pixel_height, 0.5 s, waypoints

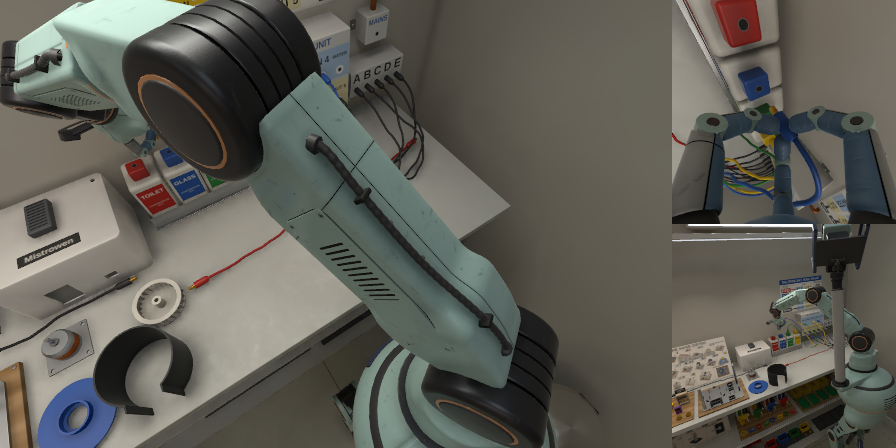R -366 452 513, 0 80 59, 9 -59 80, 13, tips 0 -14 132, 14 6 132, -14 6 132. Base. Head -32 58. Camera 695, 0 85 53, 100 0 0

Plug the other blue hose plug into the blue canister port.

R159135213509498493487t500501500i488497491m513499491 B500500500
